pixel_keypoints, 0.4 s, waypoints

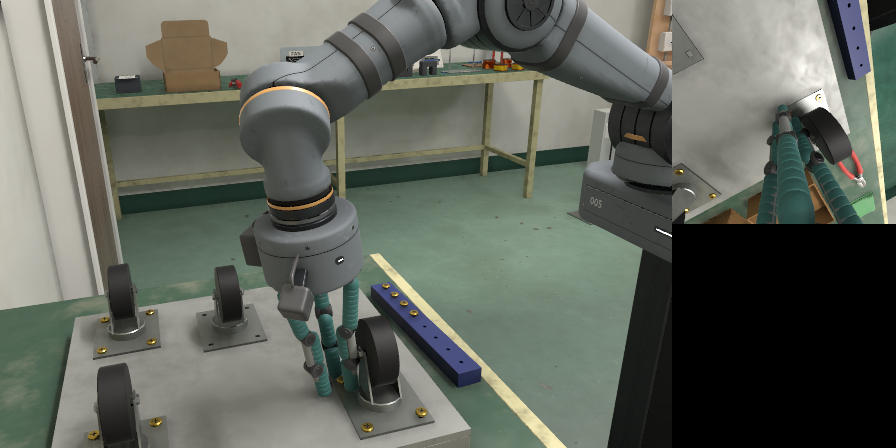R 0 167 648, 15 88 44, 80 -37 47, 19. Base. Camera 1215, -2 -93 -36

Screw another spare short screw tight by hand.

R480589502490732508506719494 B500500500
